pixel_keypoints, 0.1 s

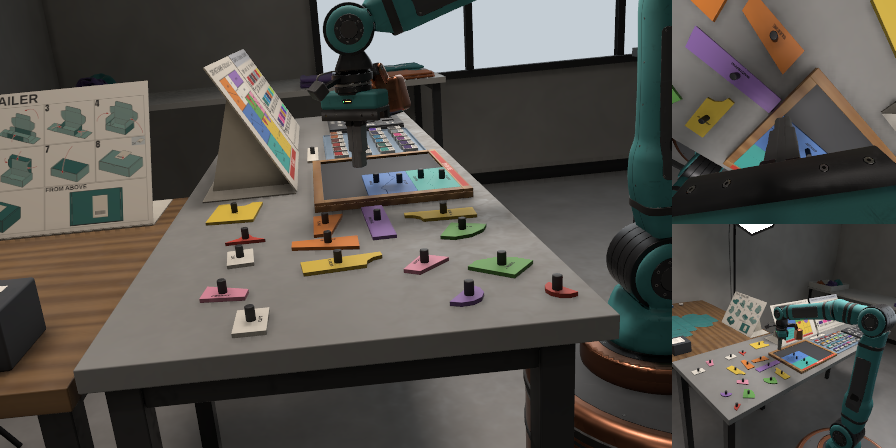R 41 -113 1173, 9 95 29, -85 -7 52, 0. Camera 331, -9 -95 -30

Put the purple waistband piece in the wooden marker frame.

R517303498528406498518405498
